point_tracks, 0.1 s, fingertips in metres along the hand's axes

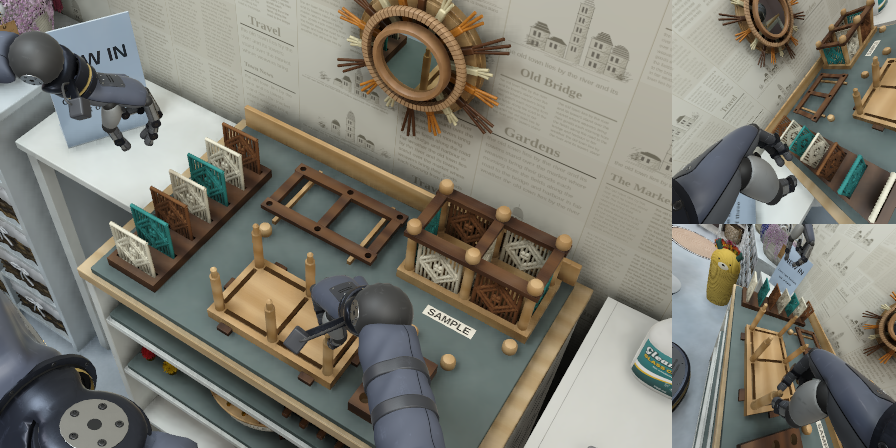R -10 156 1170, -4 63 78, -40 -72 56, 3, tips 16 33 124, 16 57 125, 6 45 63, -10 43 56, -22 42 51. L -321 -136 1313, -1 65 76, -85 40 -35, 20, tips 15 -30 124, 24 -64 125, 6 -65 125, -10 -40 66, -21 -39 60. Base. Camera 1931, 1 -65 -76
0: (331.5, 284.5, 1.077)
1: (331.3, 338.6, 1.164)
2: (325.0, 325.8, 1.176)
3 thumb: (0.016, 0.033, 0.124)
4 index: (0.016, 0.057, 0.125)
5 middle: (0.006, 0.045, 0.063)
6 ring: (-0.010, 0.043, 0.056)
7 little: (-0.022, 0.042, 0.051)
10: (120.6, 79.9, 1.221)
11: (123.0, 142.9, 1.306)
12: (146.2, 133.9, 1.320)
13 thumb: (0.015, -0.030, 0.124)
14 index: (0.024, -0.064, 0.125)
15 middle: (0.006, -0.065, 0.125)
16 ring: (-0.010, -0.040, 0.066)
17 little: (-0.021, -0.039, 0.060)
base: (0.000, 0.000, 0.000)

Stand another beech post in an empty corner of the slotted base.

0: (336.2, 275.0, 1.057)
1: (336.5, 332.0, 1.143)
2: (328.7, 316.5, 1.158)
3 thumb: (0.016, 0.030, 0.124)
4 index: (0.015, 0.061, 0.125)
10: (119.8, 79.8, 1.221)
11: (122.4, 142.9, 1.305)
12: (145.6, 133.9, 1.319)
14 index: (0.024, -0.064, 0.126)
